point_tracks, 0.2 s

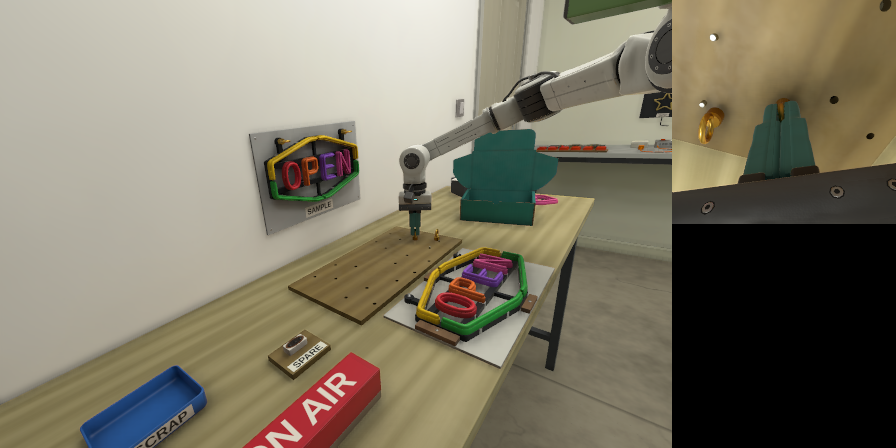R 250 21 980, 9 94 33, -97 1 24, 4. Base. Camera 396, -9 -94 -33
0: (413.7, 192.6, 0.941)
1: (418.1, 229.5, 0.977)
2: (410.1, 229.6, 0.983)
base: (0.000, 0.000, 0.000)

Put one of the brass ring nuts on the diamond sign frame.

0: (413.7, 189.5, 0.938)
1: (417.3, 226.7, 0.975)
2: (410.7, 226.7, 0.980)
